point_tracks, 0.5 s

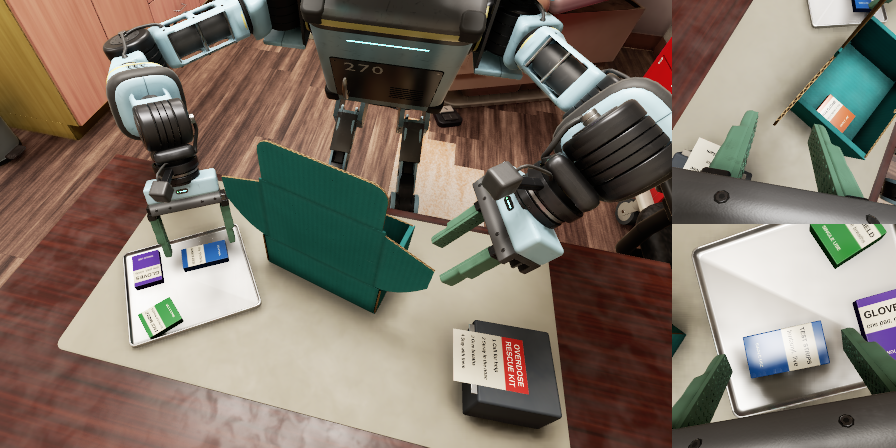R -241 31 697, 10 88 47, -95 22 -21, 99. L 140 41 493, -58 52 63, -3 -78 62, 46. Base. Camera 626, 3 -62 -79
0: (179.2, 177.5, 0.641)
1: (232.4, 233.0, 0.709)
2: (163.8, 248.7, 0.684)
10: (532.6, 203.4, 0.418)
11: (441.5, 234.8, 0.514)
12: (452.5, 279.1, 0.473)
base: (0.000, 0.000, 0.000)

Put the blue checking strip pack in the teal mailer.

0: (184.1, 191.9, 0.662)
1: (232.8, 244.9, 0.730)
2: (171.4, 259.3, 0.707)
10: (532.8, 203.6, 0.418)
11: (441.5, 234.9, 0.514)
12: (452.5, 279.2, 0.473)
